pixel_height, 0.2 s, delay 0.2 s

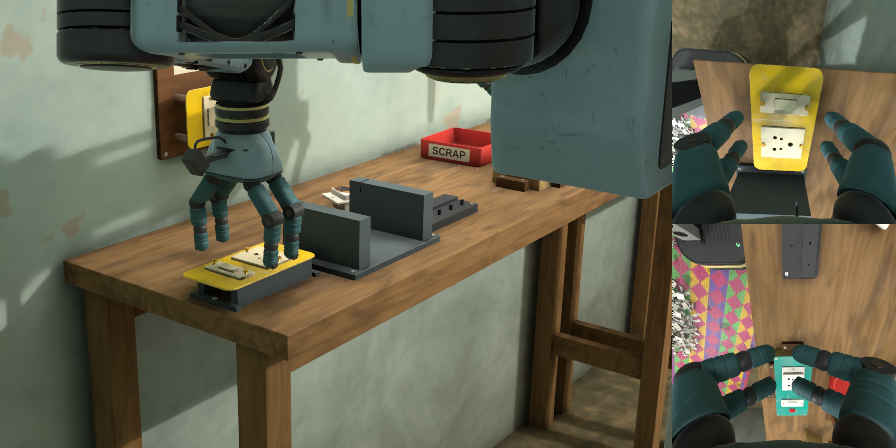R 261 291 1483, 0 100 0, -79 0 62, 14, tips 19 -15 109, 19 15 109, -19 15 109, -19 -15 110. L -102 377 1101, 0 100 0, -82 0 57, 84, tips 19 50 131, 19 -50 131, -19 -50 131, -19 50 131. Base. Camera 434, 0 31 95, 100 0 0

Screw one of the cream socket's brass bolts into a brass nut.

R511104143500500500499t500500500i500500500m500500500r500500500 L249238059503446498457t500478480i500523480m500523480r500477480 B500500500
